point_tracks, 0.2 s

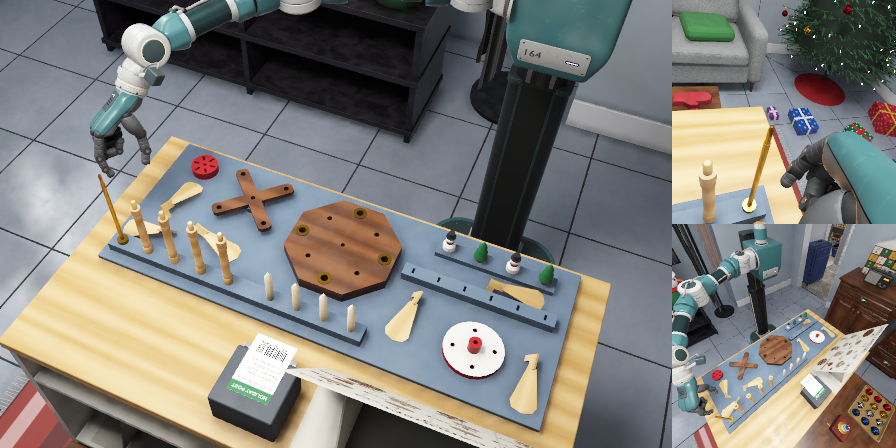R -393 -112 1324, 17 84 52, -87 37 -31, 34, tips 15 12 124, 16 80 125, 6 43 74, -10 40 66, -21 39 60. Base. Camera 1948, 1 -63 -78
0: (104.2, 104.5, 1.261)
1: (139.7, 158.6, 1.332)
2: (111.8, 168.5, 1.315)
3: (0.015, 0.012, 0.124)
4: (0.016, 0.080, 0.125)
5: (0.006, 0.043, 0.074)
6: (-0.010, 0.040, 0.066)
7: (-0.021, 0.039, 0.060)
base: (0.000, 0.000, 0.000)

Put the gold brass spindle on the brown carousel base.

0: (100.8, 124.0, 1.274)
1: (126.9, 182.1, 1.334)
2: (105.3, 185.8, 1.327)
3: (0.015, 0.022, 0.124)
4: (0.016, 0.068, 0.125)
6: (-0.010, 0.041, 0.066)
